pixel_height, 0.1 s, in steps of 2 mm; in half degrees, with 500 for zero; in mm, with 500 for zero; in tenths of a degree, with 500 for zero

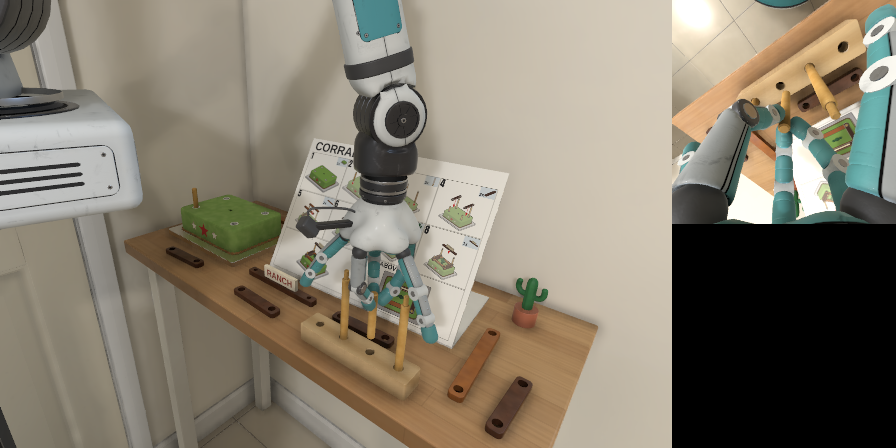R 64 314 481, 0 100 0, 61 0 80, 8, tips 0 -12 146, 99 -32 140, 7 10 146, -7 9 146, -99 -32 140. Base. Camera 1257, 1 39 92, 100 -3 0

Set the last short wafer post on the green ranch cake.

R372269483500491500492t500505497i495502503m496496497r504496497l504501502 B500500500
